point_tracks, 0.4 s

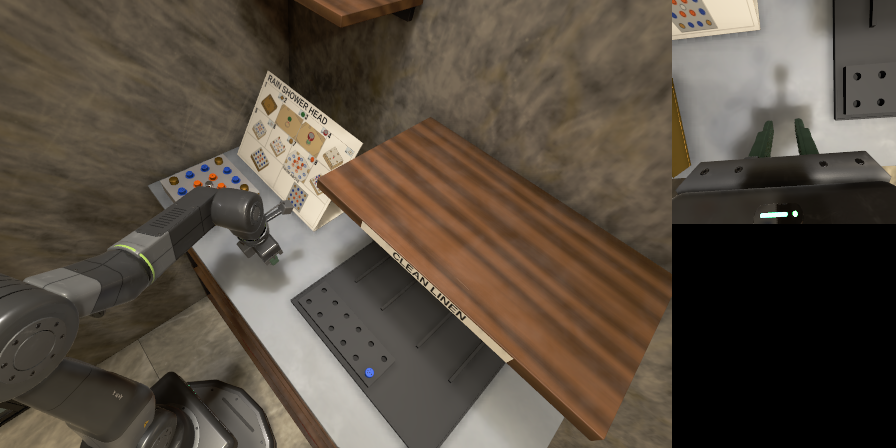R -167 78 823, 8 47 88, 66 64 -39, 30. Base. Camera 803, 10 -60 -79
0: (254.4, 232.9, 0.717)
1: (262.7, 247.2, 0.833)
2: (274.2, 260.7, 0.813)
base: (0.000, 0.000, 0.000)

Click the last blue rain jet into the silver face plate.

0: (290.9, 268.3, 0.672)
1: (293.5, 279.5, 0.787)
2: (306.4, 294.7, 0.767)
